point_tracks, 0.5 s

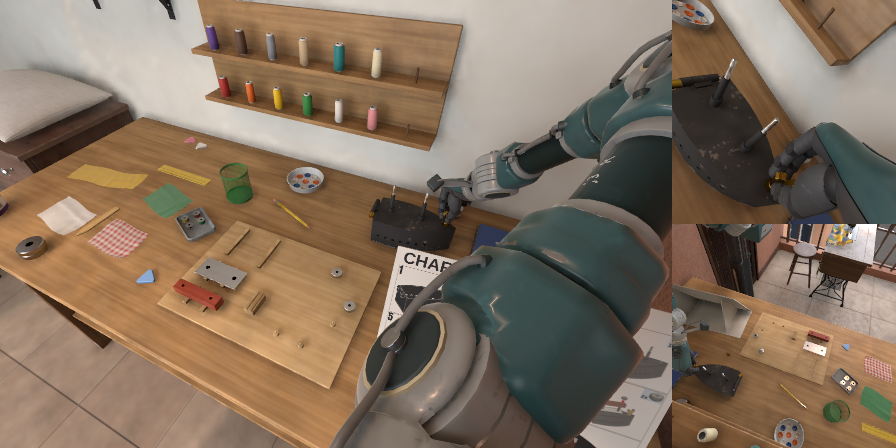R 273 -20 790, 2 71 70, -3 -70 71, 3, tips 14 37 124, 25 53 125, 7 56 126, -10 42 57, -22 42 51. Base. Head -60 45. Camera 657, 0 -71 -71
0: (458.7, 174.9, 0.706)
1: (447.6, 218.0, 0.782)
2: (445.0, 211.7, 0.798)
3: (0.014, 0.037, 0.124)
4: (0.025, 0.053, 0.125)
5: (0.007, 0.056, 0.126)
6: (-0.010, 0.042, 0.057)
7: (-0.022, 0.042, 0.051)
base: (0.000, 0.000, 0.000)
head: (-1.039, 0.779)

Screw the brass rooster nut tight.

0: (458.4, 174.3, 0.705)
1: (444.3, 216.5, 0.784)
2: (448.5, 212.4, 0.794)
3: (0.019, 0.055, 0.116)
4: (0.022, 0.042, 0.121)
5: (0.005, 0.042, 0.119)
6: (-0.011, 0.042, 0.057)
